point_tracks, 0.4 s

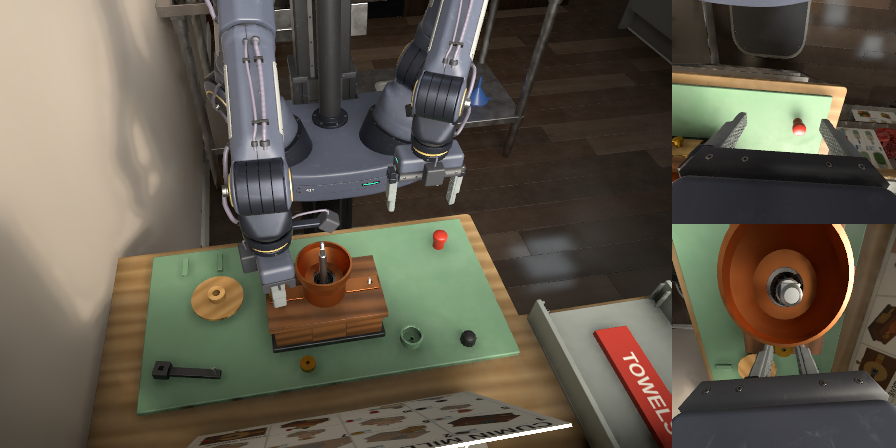R -95 105 788, 0 68 73, 28 71 -65, 31. L 160 -45 929, 0 67 74, 99 -12 10, 105. Base. Camera 758, 0 -68 -74
0: (268.4, 239.8, 0.700)
1: (272.8, 276.5, 0.805)
2: (279.1, 301.6, 0.772)
10: (428.8, 149.0, 0.840)
11: (452.0, 195.2, 0.936)
12: (387.5, 202.7, 0.922)
base: (0.000, 0.000, 0.000)

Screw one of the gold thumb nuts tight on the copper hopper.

0: (268.6, 240.3, 0.700)
1: (261.8, 284.8, 0.794)
2: (290.8, 293.4, 0.782)
10: (428.6, 148.9, 0.840)
11: (452.0, 195.1, 0.936)
12: (387.4, 202.7, 0.923)
